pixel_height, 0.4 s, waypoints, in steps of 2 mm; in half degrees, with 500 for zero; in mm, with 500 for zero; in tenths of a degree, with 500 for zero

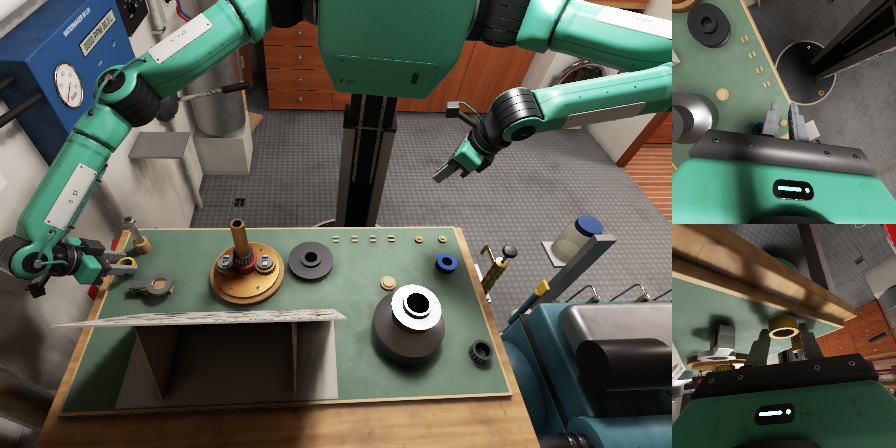R -458 752 495, 43 77 48, -74 0 67, 43. L 269 542 623, -36 90 23, 53 -1 85, 14. Base. Camera 1685, 4 76 65, 100 -6 0

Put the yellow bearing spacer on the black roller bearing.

R123261469500500500490 L440173572500500500500 B500500500
